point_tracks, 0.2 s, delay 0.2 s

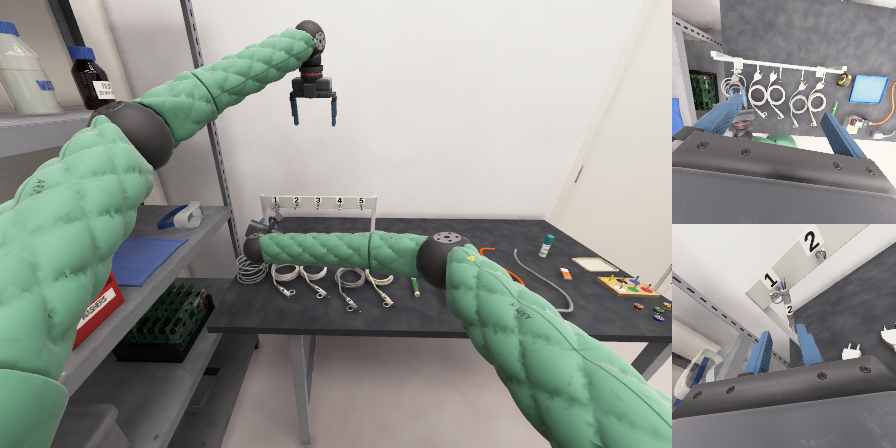R -246 0 938, -11 -34 93, 90 37 24, 35. L -67 -326 815, 2 78 62, 99 7 -13, 110. Camera 620, 0 -89 -46
0: (262.6, 235.5, 0.826)
1: (260.2, 220.1, 0.931)
2: (274.7, 225.7, 0.945)
10: (310.8, 77.4, 0.740)
11: (334.2, 120.7, 0.807)
12: (294.1, 119.9, 0.824)

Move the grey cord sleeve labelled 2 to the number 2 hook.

0: (256.3, 235.2, 0.858)
1: (259.9, 220.0, 0.967)
2: (273.2, 226.6, 0.974)
10: (311.0, 77.4, 0.740)
11: (334.4, 120.8, 0.807)
12: (294.3, 119.8, 0.823)
